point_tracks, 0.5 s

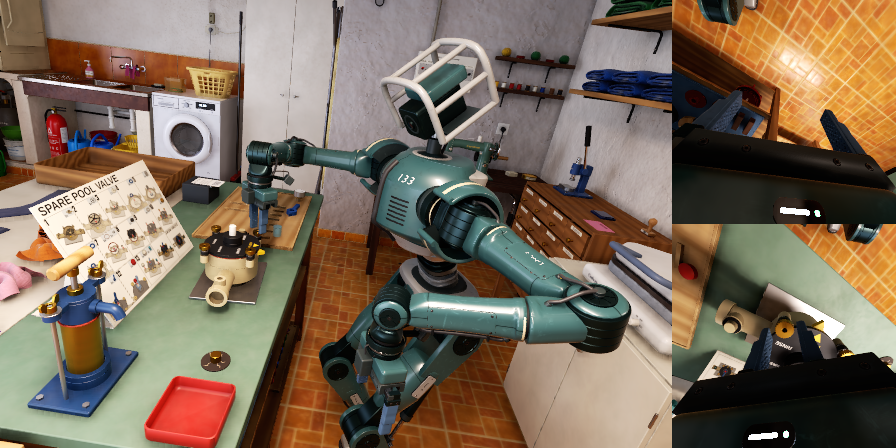R -219 6 1141, -11 92 39, 66 36 -66, 35. L 69 330 758, -12 92 38, 27 40 -88, 110. Base. Camera 1437, 12 -92 -38
0: (258.7, 184.6, 1.095)
1: (251.9, 221.8, 1.159)
2: (262.5, 228.9, 1.123)
10: (382.7, 348.1, 0.712)
11: (385.2, 428.8, 0.702)
12: (360.8, 374.0, 0.815)
base: (0.000, 0.000, 0.000)

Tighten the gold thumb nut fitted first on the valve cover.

0: (258.2, 189.8, 1.101)
1: (251.4, 226.5, 1.165)
2: (261.9, 233.7, 1.129)
10: (382.8, 348.0, 0.713)
11: (385.2, 428.6, 0.702)
12: (360.9, 373.9, 0.815)
